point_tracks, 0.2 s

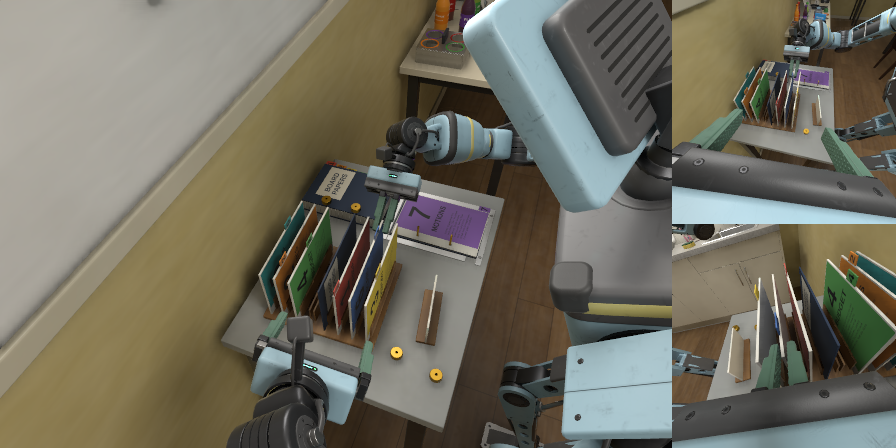R 96 6 991, -28 95 -14, -93 -23 28, 11. L -17 150 625, 17 -28 94, 95 31 -9, 110. Base. Camera 900, -6 -66 -75
0: (395.2, 172.6, 1.008)
1: (387.4, 227.5, 0.987)
2: (373.4, 224.2, 0.995)
10: (300.1, 391.5, 0.512)
11: (368.8, 352.2, 0.620)
12: (276.4, 320.0, 0.631)
base: (0.000, 0.000, 0.000)

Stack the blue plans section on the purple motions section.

0: (395.2, 172.4, 1.008)
1: (384.9, 226.8, 0.988)
2: (375.8, 224.6, 0.994)
10: (300.1, 391.5, 0.512)
11: (368.8, 352.2, 0.620)
12: (276.4, 320.1, 0.631)
